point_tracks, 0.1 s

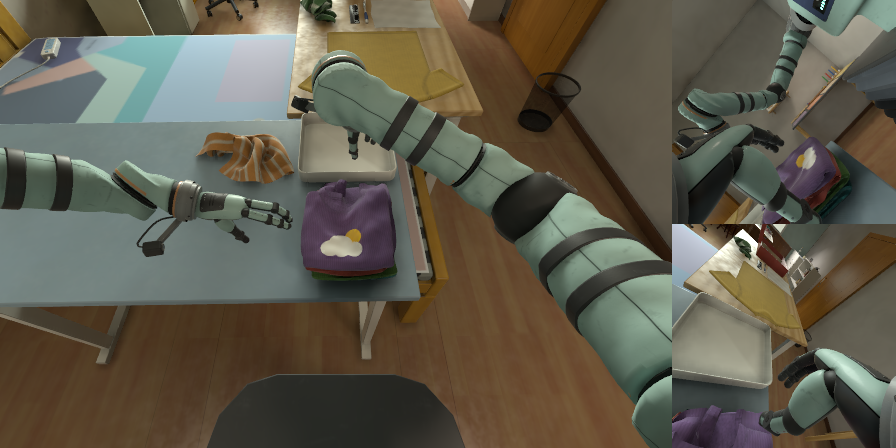R 52 -154 592, 0 55 84, 57 -69 45, 42, tips 13 12 104, 18 67 106, 4 67 105. L -125 13 526, 54 46 70, -84 30 45, 81, tips 12 10 103, 18 -89 104, 4 -90 105. Base. Head 0 50. Camera 1371, -1 -55 -83
0: (366.7, 88.6, 0.491)
1: (353.1, 154.1, 0.578)
2: (369.7, 136.0, 0.606)
3: (0.013, 0.012, 0.104)
4: (0.018, 0.067, 0.106)
5: (0.004, 0.067, 0.105)
10: (205.5, 194.0, 0.442)
11: (243.4, 238.2, 0.549)
12: (285.4, 221.4, 0.504)
13: (0.012, 0.010, 0.103)
14: (0.018, -0.089, 0.104)
15: (0.004, -0.090, 0.105)
base: (0.000, 0.000, 0.000)
head: (0.001, 0.874)

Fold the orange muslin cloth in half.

0: (363.9, 88.5, 0.492)
1: (351.0, 153.9, 0.579)
2: (367.6, 135.9, 0.606)
3: (0.012, 0.012, 0.104)
10: (203.2, 194.0, 0.444)
11: (241.6, 238.1, 0.551)
12: (283.2, 221.2, 0.505)
13: (0.013, 0.010, 0.103)
15: (0.004, -0.090, 0.106)
base: (0.008, 0.031, 0.000)
head: (0.003, 0.871)
